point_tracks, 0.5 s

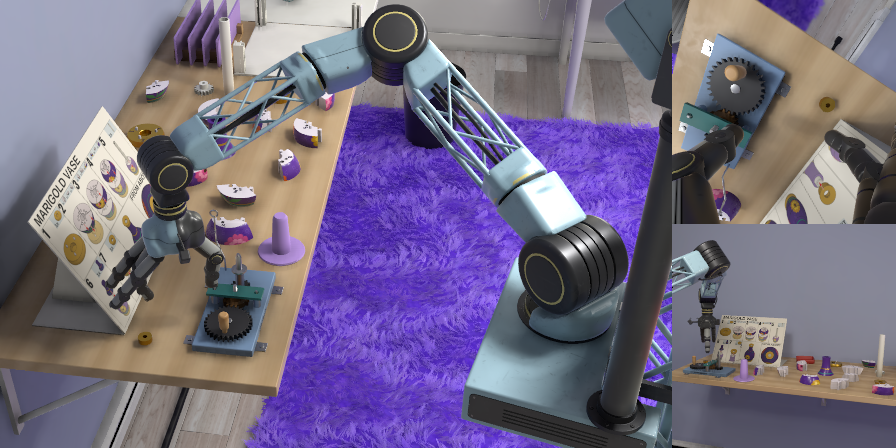R -301 116 1961, 0 79 61, -95 19 -24, 99, tips 0 -62 176, 30 124 157, 0 61 178, -30 124 157. Base. Camera 1388, 0 -80 -60
0: (172.6, 234.4, 1.888)
1: (209.0, 277.3, 1.976)
2: (147.6, 289.7, 1.947)
3: (0.000, -0.062, 0.176)
4: (0.030, 0.124, 0.157)
5: (0.000, 0.061, 0.178)
6: (-0.030, 0.124, 0.157)
base: (0.000, 0.000, 0.000)

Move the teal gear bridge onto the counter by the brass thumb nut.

0: (210.1, 220.6, 1.915)
1: (251.8, 269.4, 1.987)
2: (178.5, 269.8, 1.988)
3: (0.000, -0.074, 0.176)
4: (0.030, 0.125, 0.157)
5: (0.000, 0.072, 0.178)
